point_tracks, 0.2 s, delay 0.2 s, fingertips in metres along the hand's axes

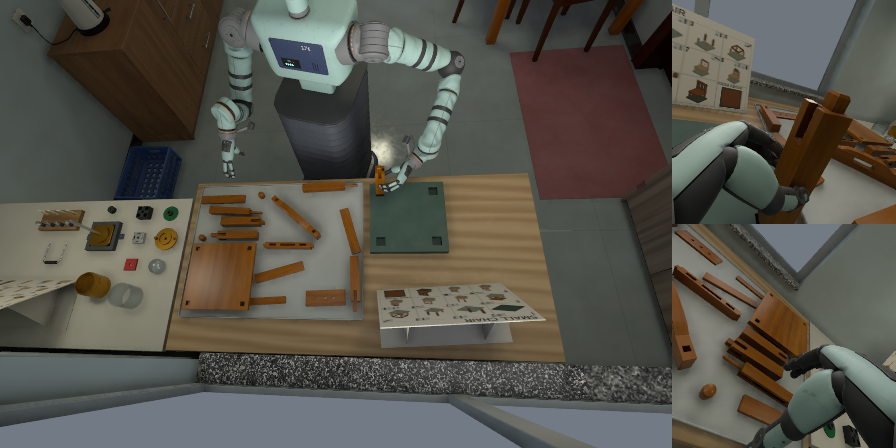R -363 -217 1264, 12 37 92, -31 90 -32, 81, tips 13 -10 103, 18 89 104, 3 90 105. L 166 -157 1246, -85 17 50, 3 -93 37, 27, tips 13 -18 104, 18 -58 105, 3 -59 105. Base. Camera 2007, -12 -37 -92
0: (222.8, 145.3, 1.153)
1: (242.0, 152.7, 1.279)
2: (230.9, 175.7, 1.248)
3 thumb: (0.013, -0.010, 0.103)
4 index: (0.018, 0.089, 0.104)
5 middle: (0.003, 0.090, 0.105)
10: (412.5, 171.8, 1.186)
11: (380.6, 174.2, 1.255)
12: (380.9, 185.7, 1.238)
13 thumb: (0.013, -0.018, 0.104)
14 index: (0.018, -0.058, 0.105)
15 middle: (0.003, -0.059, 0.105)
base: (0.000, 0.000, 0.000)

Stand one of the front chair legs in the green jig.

0: (222.8, 145.2, 1.153)
1: (242.0, 152.7, 1.280)
2: (230.9, 175.6, 1.248)
10: (412.3, 172.6, 1.190)
11: (380.5, 177.0, 1.256)
12: (380.7, 184.8, 1.243)
13 thumb: (0.014, -0.031, 0.102)
14 index: (0.017, -0.049, 0.103)
15 middle: (0.004, -0.054, 0.104)
